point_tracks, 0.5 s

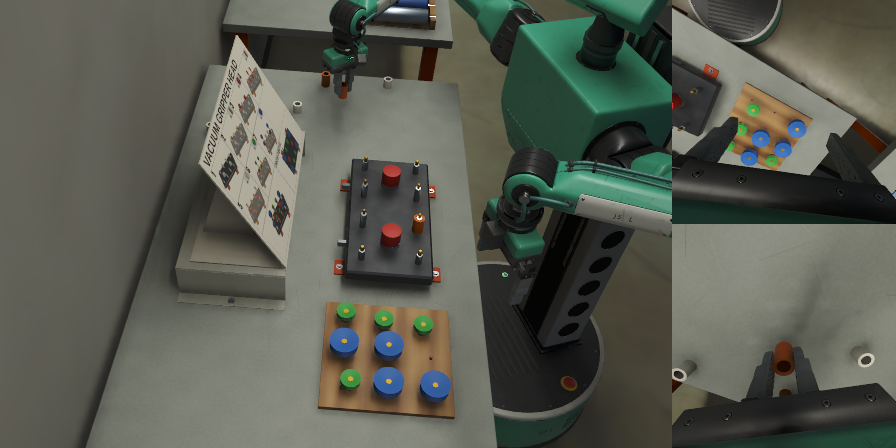R 19 -362 1870, -5 69 72, -84 36 -41, 23. L 273 77 1175, -5 69 72, 28 70 -65, 110. Base. Camera 1151, 5 -69 -72
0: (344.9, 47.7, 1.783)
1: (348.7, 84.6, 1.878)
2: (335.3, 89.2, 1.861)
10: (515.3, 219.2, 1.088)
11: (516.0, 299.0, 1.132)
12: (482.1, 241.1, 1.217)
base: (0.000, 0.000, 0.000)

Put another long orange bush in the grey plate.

0: (364.9, 63.7, 1.688)
1: (366.7, 102.2, 1.781)
2: (355.5, 106.3, 1.767)
10: (515.0, 219.6, 1.088)
11: (515.7, 299.5, 1.132)
12: (481.8, 241.4, 1.217)
